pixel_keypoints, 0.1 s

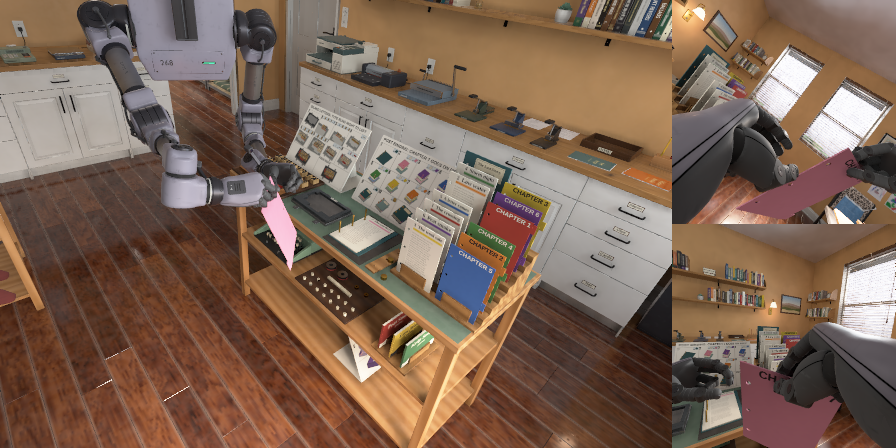R -173 -76 994, 39 23 89, 89 -33 -31, 0, tips 15 41 123, 21 52 125, 5 50 125, -12 43 56, -28 41 50. L -150 -107 1117, 9 65 -76, -97 21 7, 21, tips 15 -29 125, 22 -65 125, 5 -65 125, -11 -40 66, -27 -37 59. Base. Camera 867, 8 -82 -56

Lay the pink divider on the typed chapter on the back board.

R403431500t504531484i498480489m500482489r500500500l500500500 L447409496439445497450442496t500500500i500500500r500500500l500500500
